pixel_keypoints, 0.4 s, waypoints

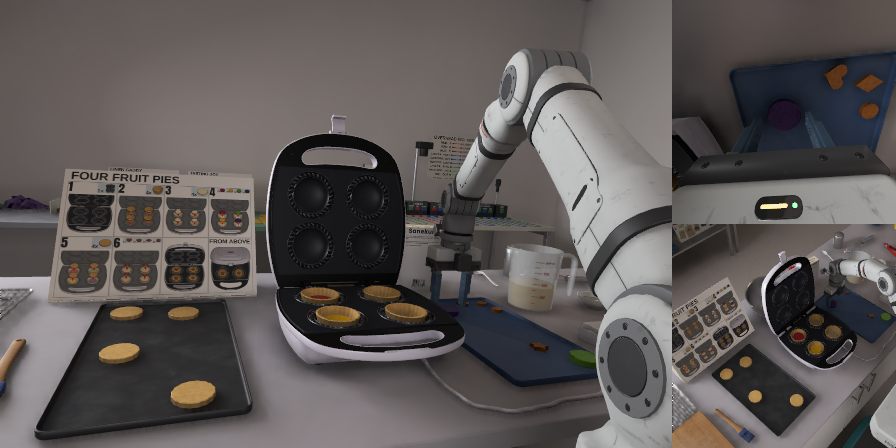R 252 170 963, -8 99 15, 95 3 30, 60. Base. Camera 327, 7 -99 -15

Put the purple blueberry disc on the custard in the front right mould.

R616540502 B500500500
